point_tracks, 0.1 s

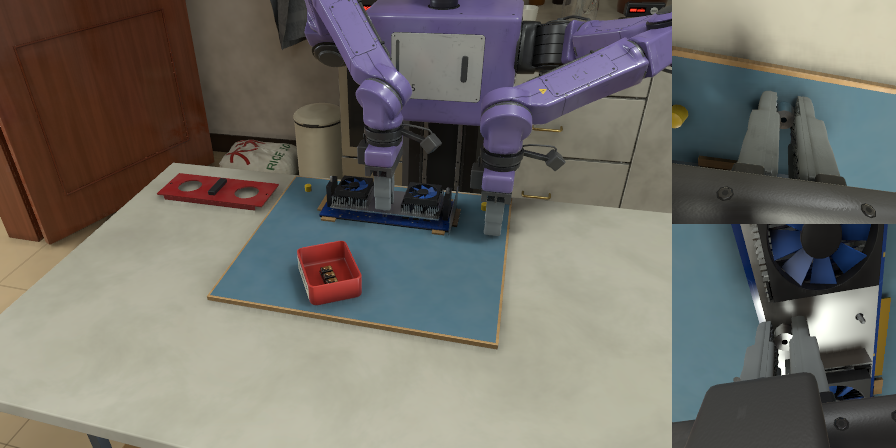R 91 -45 1091, 5 84 54, 29 -53 79, 14. L 283 2 1045, 5 84 54, -29 53 -79, 14. Base. Camera 610, -5 -84 -54
0: (383.2, 140.5, 1.025)
1: (381.5, 203.5, 1.077)
2: (385.5, 194.5, 1.104)
10: (499.3, 164.4, 0.979)
11: (491.4, 229.0, 1.031)
12: (492.9, 219.0, 1.058)
base: (0.000, 0.000, 0.000)

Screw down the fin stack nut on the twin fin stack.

0: (383.2, 140.7, 1.025)
1: (380.6, 205.7, 1.071)
2: (386.3, 192.7, 1.110)
10: (499.5, 164.2, 0.980)
11: (491.8, 226.8, 1.037)
12: (492.7, 220.8, 1.053)
